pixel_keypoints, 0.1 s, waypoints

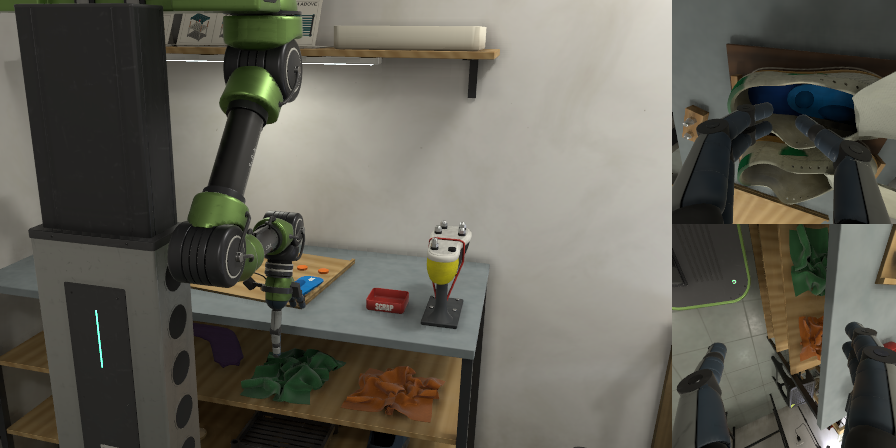R -109 228 1445, 10 79 61, 26 -61 75, 126, tips 0 -75 146, 12 74 147, -12 74 147. L -770 -4 1991, -2 98 20, 10 -20 97, 25, tips 0 21 145, 12 -20 147, -12 -20 147. Base. Camera 1498, 1 -96 -29

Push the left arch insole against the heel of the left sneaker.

R443592499440686500461615500t500500500i500500500m500500500 L249438493254494493245497487t500508500i500492500m500492500 B500501500
